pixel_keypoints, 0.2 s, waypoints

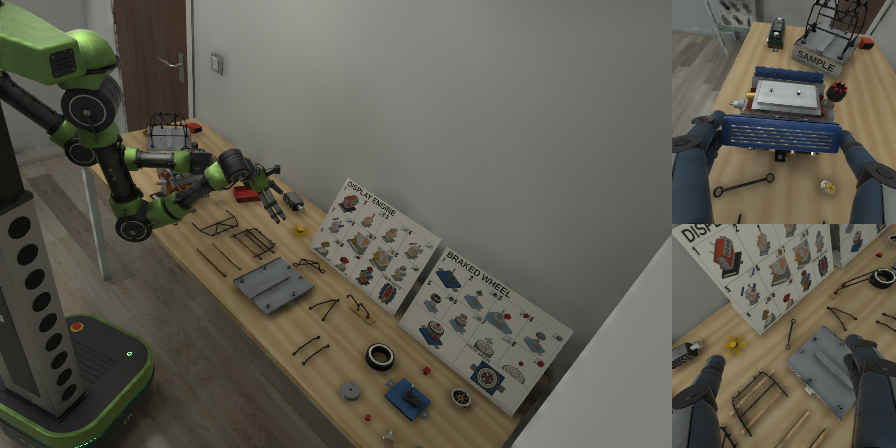R -183 -65 1532, 51 65 57, 9 62 -78, 126, tips 0 -75 146, 12 74 147, -12 74 147. L -545 -200 1777, -65 11 75, 68 -35 65, 121, tips 0 67 146, 12 -70 147, -12 -70 146. Base. Camera 1153, 16 -79 -60

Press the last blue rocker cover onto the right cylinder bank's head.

R421430500t500500500i500500500m500500500 L369414507370417504340431510t500480504i500517504m500518504 B500500500
